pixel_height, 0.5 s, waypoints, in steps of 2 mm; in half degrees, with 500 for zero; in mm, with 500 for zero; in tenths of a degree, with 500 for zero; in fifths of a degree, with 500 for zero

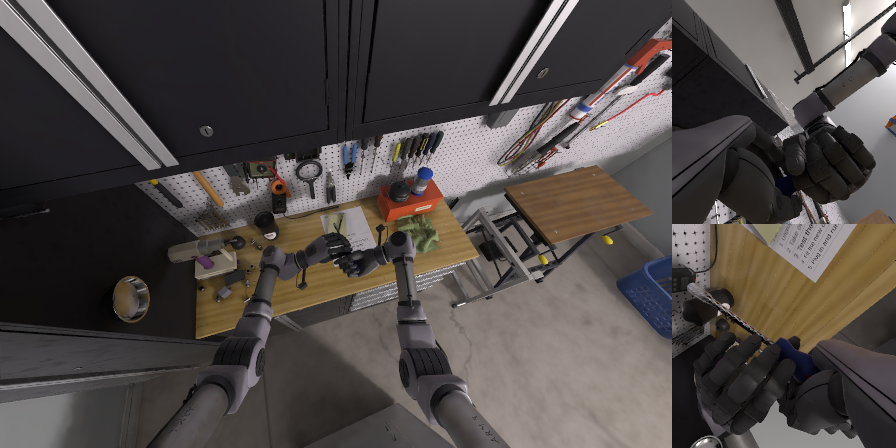R -5 693 256, -95 -23 -23, -24 97 3, 0, tips 19 63 106, 21 39 65, 5 38 65, -11 33 58, -27 36 53. L 35 711 306, 90 34 25, -32 94 -13, 21, tips 15 -28 125, 22 -64 125, 5 -63 125, -12 -64 122, -32 -66 109. Base. Head 0 60. Camera 1825, 0 87 50, 100 0 0

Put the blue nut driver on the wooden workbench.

R333262566500500500501t506521481i499496499m500504495r500502498l500501499 L345250557500500500481t502479494i499511496m500506498r500505500l501507500 B500500500 E500500
